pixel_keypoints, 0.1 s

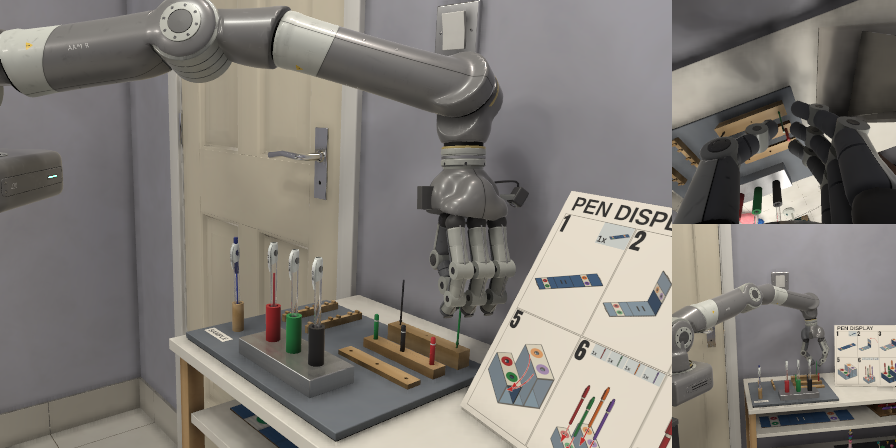R 171 100 816, 0 100 5, 30 5 -95, 15, tips 0 -20 176, 30 18 178, 0 18 178, -30 18 178. Base. Camera 1118, 3 -98 -19

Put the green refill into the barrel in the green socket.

R625477500618604497629610503t500502500i500498500m500498500r500498500 B500500500
